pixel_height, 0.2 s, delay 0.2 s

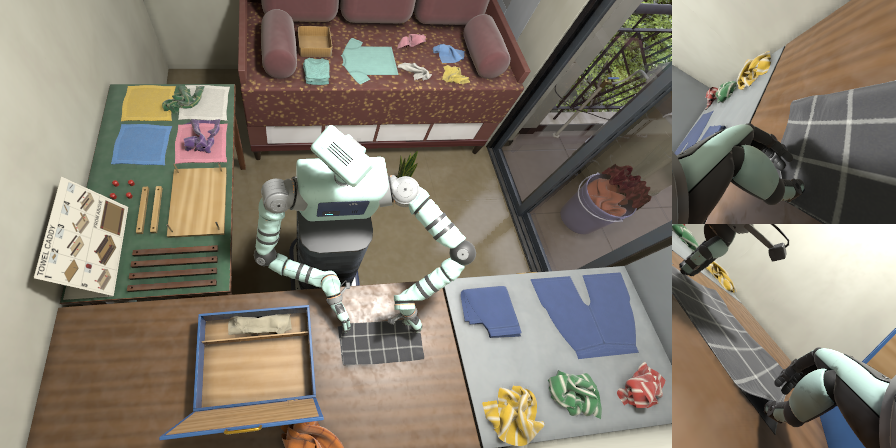R 182 1551 318, 18 87 -47, 31 -50 -81, 20, tips 13 23 104, 18 56 106, 3 56 106. L 451 1550 323, -7 100 5, -85 -9 52, 25, tips 13 -20 104, 18 -58 105, 3 -58 105. Base. Camera 1580, 8 89 45, 100 -9 0

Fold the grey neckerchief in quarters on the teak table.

R342322030t500500500i500500500m500500500 L408325018501500501501t500500500i500500500m500499500 B500500500
